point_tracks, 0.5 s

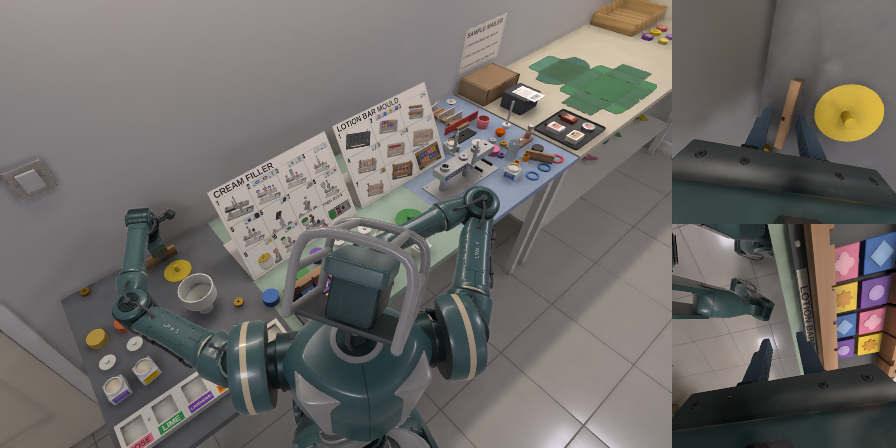R 78 211 1107, 4 67 74, -62 -56 55, 35. L -573 88 1329, -13 48 86, 61 73 -31, 35. Base. Camera 1056, -5 -68 -73
0: (364.6, 275.5, 1.019)
1: (370.8, 308.4, 1.092)
2: (357.5, 294.8, 1.122)
10: (147.3, 233.1, 1.226)
11: (161.0, 256.7, 1.321)
12: (153.0, 244.1, 1.338)
base: (0.000, 0.000, 0.000)

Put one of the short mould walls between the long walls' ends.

0: (364.5, 275.6, 1.019)
1: (370.8, 308.4, 1.092)
2: (357.5, 294.8, 1.122)
10: (149.7, 237.2, 1.239)
11: (163.1, 260.3, 1.334)
12: (154.9, 247.8, 1.351)
